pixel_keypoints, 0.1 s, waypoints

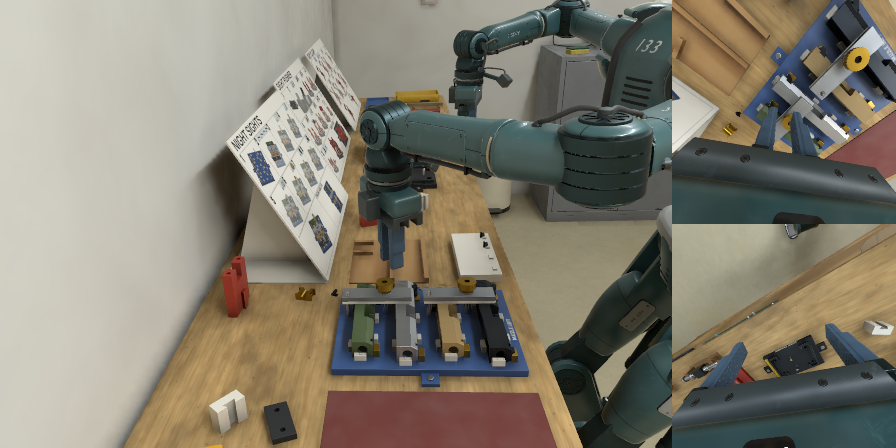R 317 -217 1397, 6 91 41, -35 40 -84, 110. L 86 50 893, 7 89 45, 39 39 -83, 20. Base. Camera 510, -6 -91 -41

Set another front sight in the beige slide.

R631290500634354500625376500 L492439557505548553488537545 B500500500
